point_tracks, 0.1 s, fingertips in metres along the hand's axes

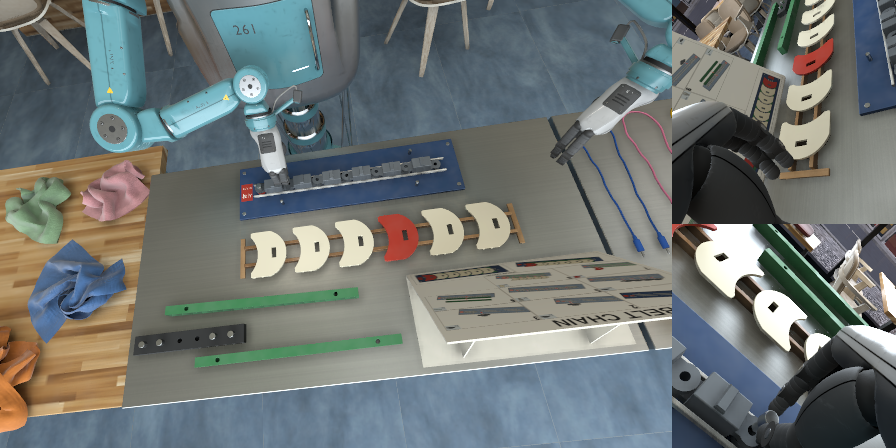R -125 -116 788, 10 37 93, 10 92 -38, 2, tips 15 34 124, 16 59 126, 6 44 67. L 469 -160 643, 10 37 93, 74 -65 18, 56, tips 15 -11 124, 21 -82 126, 4 -83 125. Base. Camera 736, -10 -37 -93
0: (270.1, 146.9, 0.677)
1: (283.8, 171.7, 0.792)
2: (284.2, 179.6, 0.784)
3 thumb: (0.015, 0.034, 0.124)
4 index: (0.016, 0.059, 0.126)
5 middle: (0.006, 0.044, 0.067)
10: (610.9, 99.7, 0.532)
11: (580.7, 131.6, 0.650)
12: (557.3, 154.6, 0.636)
13 thumb: (0.015, -0.011, 0.124)
14 index: (0.021, -0.082, 0.126)
15 middle: (0.004, -0.083, 0.125)
base: (0.000, 0.000, 0.000)

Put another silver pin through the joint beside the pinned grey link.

0: (270.0, 147.0, 0.677)
1: (283.7, 172.1, 0.791)
2: (284.0, 179.2, 0.784)
3 thumb: (0.017, 0.039, 0.122)
4 index: (0.017, 0.053, 0.124)
5 middle: (0.006, 0.044, 0.066)
